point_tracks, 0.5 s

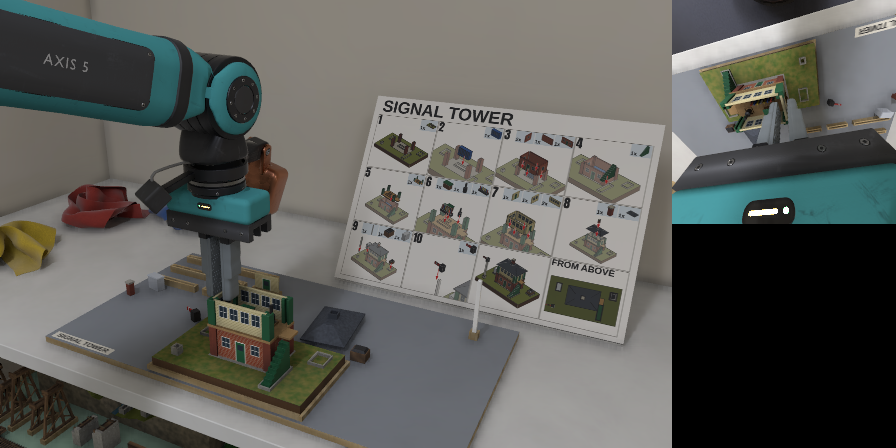R -133 73 761, -1 93 36, -90 -17 41, 12. Camera 450, 2 -93 -36
0: (216.1, 187.7, 0.718)
1: (232.8, 288.1, 0.754)
2: (210.5, 282.5, 0.767)

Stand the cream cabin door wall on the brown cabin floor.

0: (215.7, 143.6, 0.705)
1: (232.5, 248.1, 0.741)
2: (210.5, 242.7, 0.755)
